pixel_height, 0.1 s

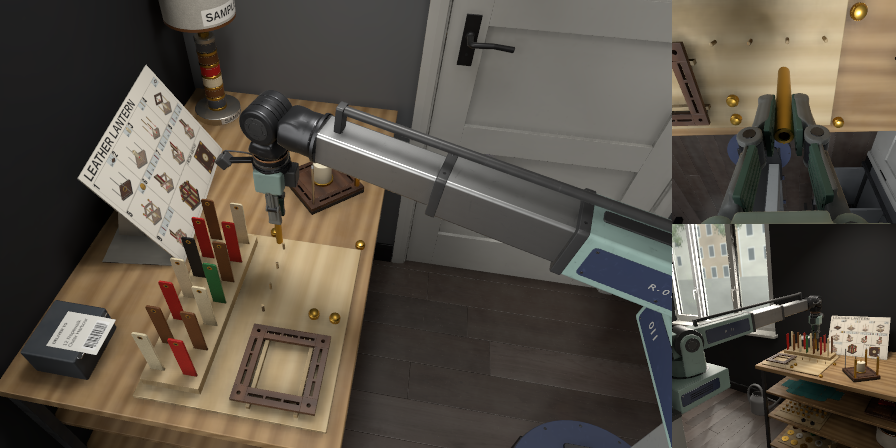R -111 719 686, -1 100 0, 17 1 98, 13. Base. Camera 917, 1 74 68, 100 -1 0

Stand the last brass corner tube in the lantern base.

R288182222500500500493 B500500500
